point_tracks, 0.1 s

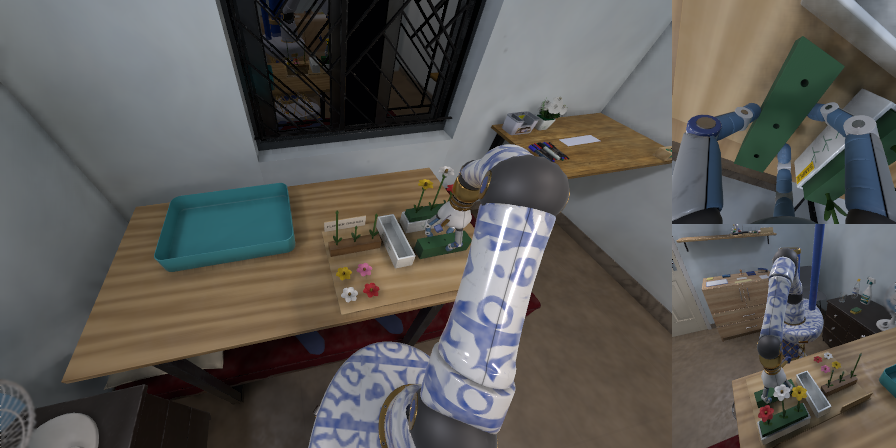R 345 44 833, 0 66 75, -21 -73 64, 60, tips 0 -38 147, 32 19 147, -32 19 147. Base. Camera 717, 0 -66 -75
0: (455.5, 210.6, 0.743)
1: (448.4, 246.4, 0.807)
2: (436.5, 227.3, 0.858)
3: (0.000, -0.038, 0.147)
4: (0.032, 0.019, 0.147)
5: (-0.032, 0.019, 0.147)
base: (0.000, 0.000, 0.000)

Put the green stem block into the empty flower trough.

0: (455.4, 210.6, 0.743)
1: (446.9, 244.0, 0.813)
2: (437.8, 229.4, 0.852)
3: (0.000, -0.030, 0.144)
4: (0.024, 0.014, 0.144)
5: (-0.025, 0.014, 0.145)
